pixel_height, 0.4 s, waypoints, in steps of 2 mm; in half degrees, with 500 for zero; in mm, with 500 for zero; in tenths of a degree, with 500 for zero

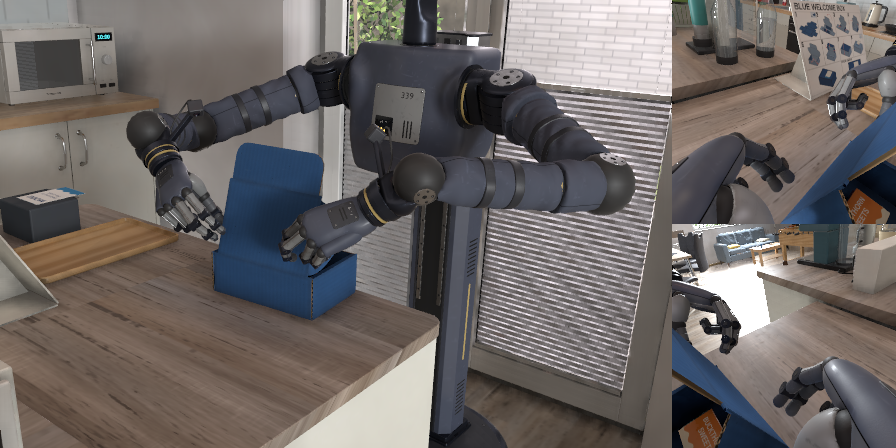R -191 386 1126, 67 74 -2, -4 1 -100, 40, tips 14 19 124, 24 74 126, 6 74 125, -10 40 66, -22 39 60. L -36 387 1027, -30 74 60, 89 -1 46, 40, tips 14 -19 125, 24 -74 125, 6 -74 125, -10 -40 66, -21 -39 60. Base. Camera 1379, 1 32 95, 100 -2 0

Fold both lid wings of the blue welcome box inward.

R209224495499512498497t502503500i500499500m500500500r500500500l500500500 L316251494501488501499t502498500i500501500m500500500r500500499l500500500
